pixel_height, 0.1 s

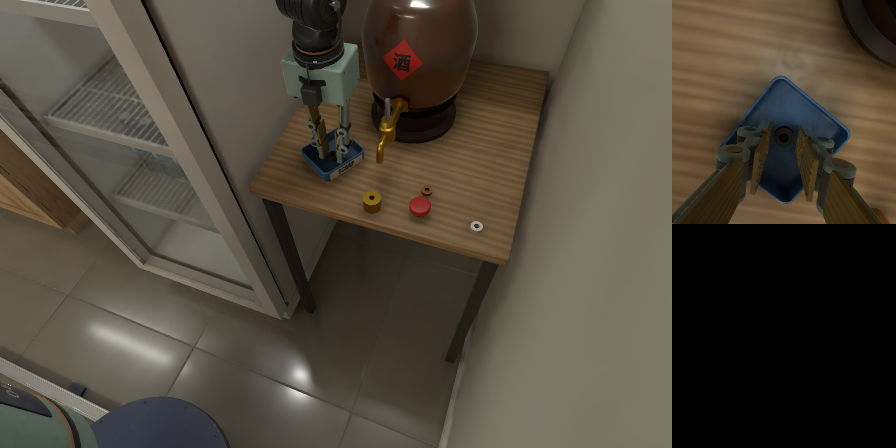R -73 688 667, 0 100 0, 93 0 -38, 31. Base. Camera 720, -8 83 56, 100 9 0

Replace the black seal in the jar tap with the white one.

R331145041 B500500500
